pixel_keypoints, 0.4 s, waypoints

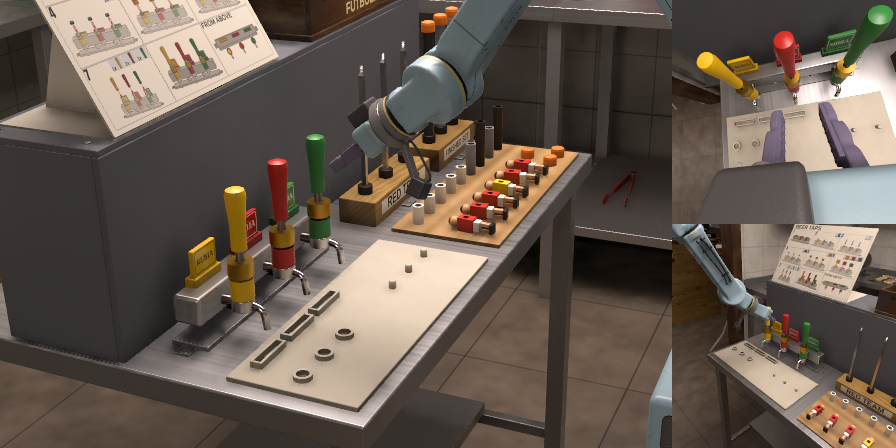R 7 -83 1490, -65 48 59, 45 -38 81, 35. Base. Camera 741, -4 -92 -39

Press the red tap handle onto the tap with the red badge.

done
